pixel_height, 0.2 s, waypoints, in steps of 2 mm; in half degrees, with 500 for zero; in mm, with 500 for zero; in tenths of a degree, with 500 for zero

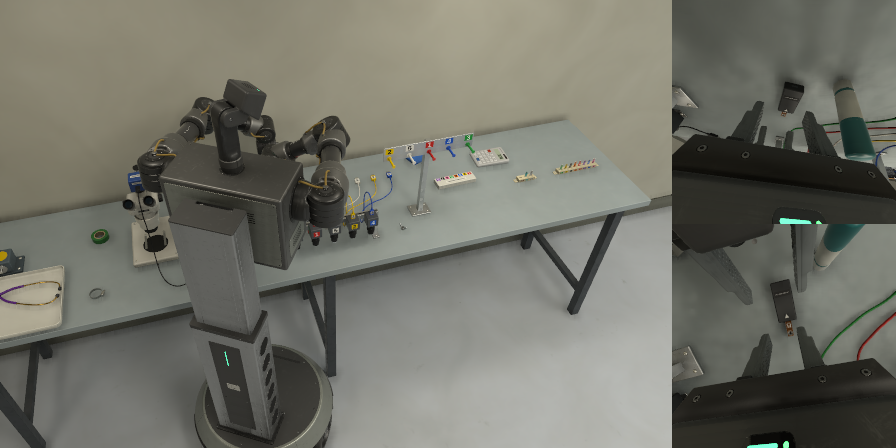R -240 1495 1636, -5 97 26, 98 0 20, 36. L -253 1496 1702, 9 88 -46, 98 0 19, 55. Base. Camera 2349, 0 69 72, 100 1 0

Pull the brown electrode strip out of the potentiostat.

R275214412499501502500 L273203413500501500500 B500500500
